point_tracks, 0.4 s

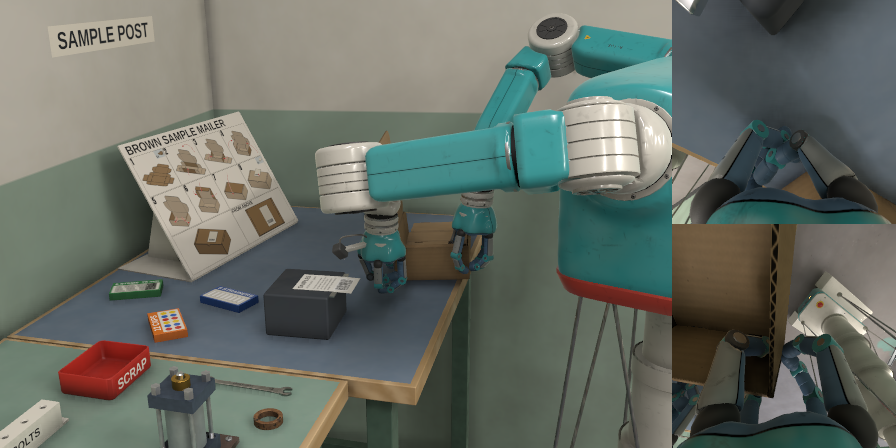R 254 84 1456, -4 96 29, 64 25 -73, 4, tips 0 -13 117, 6 0 114, 0 4 114, -15 0 119. L 84 128 1399, 3 94 35, -97 -6 23, 0, tips 0 -25 78, -14 0 92, 0 1 107, -100 0 105. Base. Camera 554, -4 -95 -30
0: (475.3, 206.2, 1.421)
1: (464.5, 265.3, 1.465)
2: (474.0, 269.0, 1.447)
3: (0.000, -0.013, 0.117)
4: (0.006, 0.000, 0.114)
5: (0.000, 0.004, 0.114)
6: (-0.015, 0.000, 0.119)
10: (380.4, 231.8, 1.357)
11: (375.5, 292.8, 1.401)
12: (386.3, 293.6, 1.397)
13: (0.000, -0.025, 0.078)
14: (-0.014, 0.000, 0.092)
15: (0.000, 0.001, 0.107)
16: (-0.100, 0.000, 0.105)
base: (0.000, 0.000, 0.000)

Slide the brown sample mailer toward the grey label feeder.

0: (481.2, 204.3, 1.430)
1: (471.4, 263.1, 1.474)
2: (479.1, 266.3, 1.459)
3: (-0.001, -0.003, 0.111)
4: (-0.010, 0.000, 0.101)
5: (0.000, -0.013, 0.099)
6: (0.015, 0.004, 0.093)
10: (385.6, 228.1, 1.376)
11: (380.8, 288.2, 1.421)
12: (391.4, 289.3, 1.416)
13: (0.000, -0.023, 0.085)
14: (-0.018, 0.000, 0.081)
15: (0.000, 0.012, 0.095)
16: (-0.100, 0.000, 0.104)
base: (0.002, -0.003, 0.043)
